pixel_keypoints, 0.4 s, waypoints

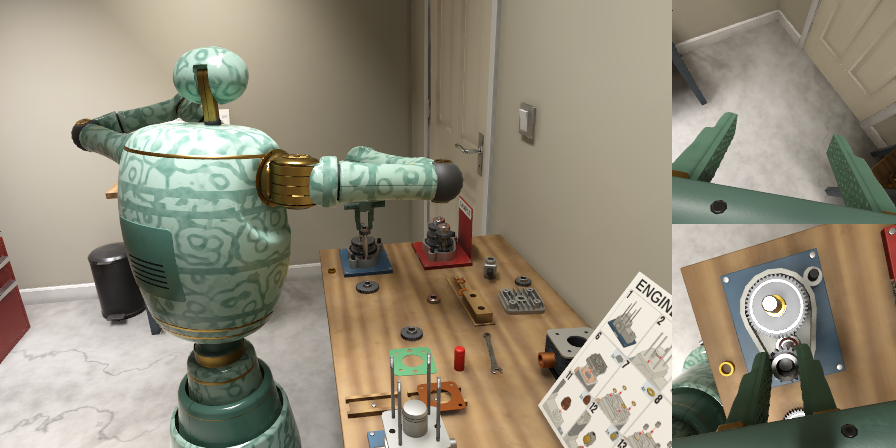R 81 2 1498, 5 79 61, 100 -8 2, 23. L -368 -271 1786, 47 44 77, 78 19 -59, 79. Base. Camera 691, -6 -93 -37

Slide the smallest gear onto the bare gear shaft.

R526459506524511505531510505 L368349500 B500500500
